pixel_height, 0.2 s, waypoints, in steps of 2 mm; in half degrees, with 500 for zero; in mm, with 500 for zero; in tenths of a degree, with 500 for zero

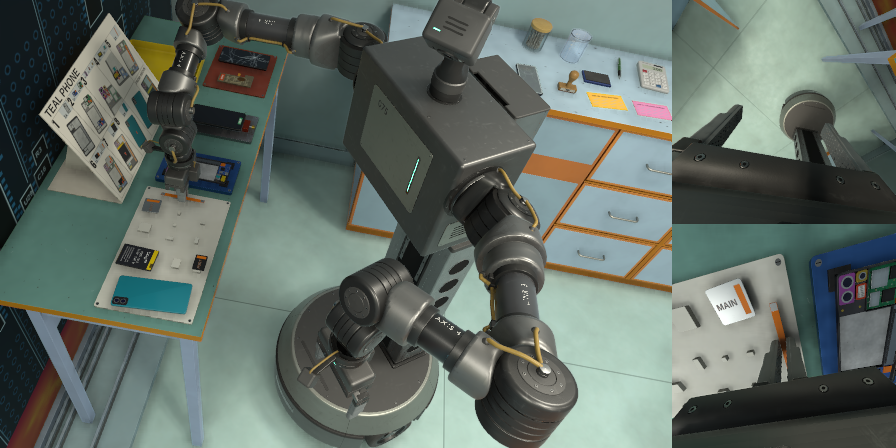R -221 1187 1012, 0 100 0, 13 0 99, 9. L 147 971 432, 0 100 0, -46 0 89, 110. Base. Camera 2011, 12 77 63, 99 -15 0

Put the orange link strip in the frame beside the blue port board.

R182194412500500500498 L336381520 B500500500
